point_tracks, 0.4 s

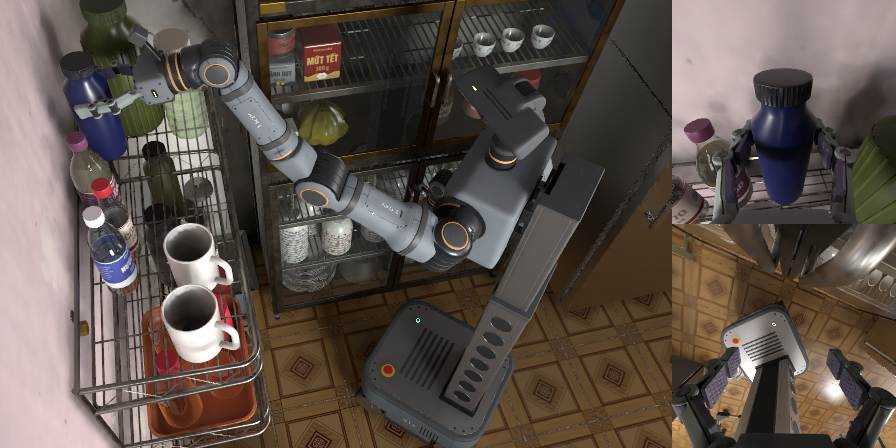R 306 14 2030, -4 58 81, 83 -43 35, 106. L -421 -221 1062, -98 21 6, -14 -81 57, 69. Camera 2326, 4 -58 -81
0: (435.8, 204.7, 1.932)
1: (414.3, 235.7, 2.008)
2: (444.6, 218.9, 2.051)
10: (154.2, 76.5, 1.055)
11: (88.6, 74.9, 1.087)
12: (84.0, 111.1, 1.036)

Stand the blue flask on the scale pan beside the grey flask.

0: (436.0, 204.7, 1.932)
1: (414.3, 235.7, 2.008)
2: (444.7, 218.9, 2.052)
10: (177.6, 69.9, 1.047)
11: (111.3, 69.4, 1.079)
12: (107.1, 101.7, 1.033)
